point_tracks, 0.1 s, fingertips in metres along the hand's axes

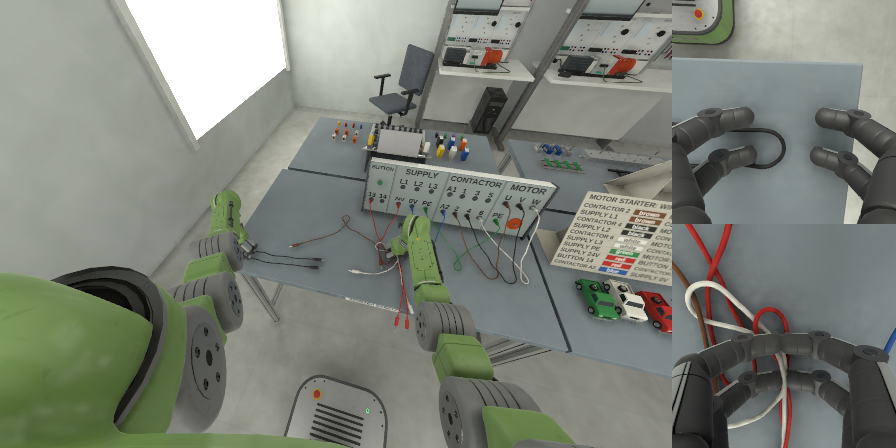R 248 128 923, -1 45 89, 100 -5 4, 0, tips 18 -7 129, 18 4 128, -18 9 131, -18 -8 131. L -392 129 922, -6 80 60, -97 -18 15, 47, tips 19 32 132, 18 -31 131, -18 -31 131, -18 31 131. Base. Head 14 50. Camera 1652, 0 -64 -77
0: (403.5, 243.2, 0.816)
1: (392.7, 254.2, 0.922)
2: (397.5, 253.9, 0.923)
3 thumb: (0.018, -0.007, 0.129)
4 index: (0.018, 0.004, 0.128)
5 middle: (-0.018, 0.009, 0.131)
6 ring: (-0.018, -0.008, 0.131)
10: (233.5, 231.7, 0.850)
11: (232.4, 252.6, 0.928)
12: (247.1, 255.9, 0.917)
13 thumb: (0.019, 0.032, 0.132)
14 index: (0.018, -0.031, 0.131)
15 middle: (-0.018, -0.031, 0.131)
16 ring: (-0.018, 0.031, 0.131)
base: (0.000, 0.000, 0.000)
head: (0.252, 0.875)

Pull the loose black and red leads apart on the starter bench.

0: (403.5, 243.2, 0.816)
1: (392.8, 254.2, 0.922)
2: (397.6, 253.9, 0.923)
3 thumb: (0.018, 0.000, 0.125)
4 index: (0.018, -0.006, 0.122)
5 middle: (-0.018, -0.006, 0.121)
6 ring: (-0.018, 0.006, 0.122)
10: (233.3, 231.5, 0.849)
11: (232.3, 252.4, 0.927)
12: (247.0, 255.8, 0.916)
13 thumb: (0.019, 0.031, 0.131)
16 ring: (-0.018, 0.032, 0.131)
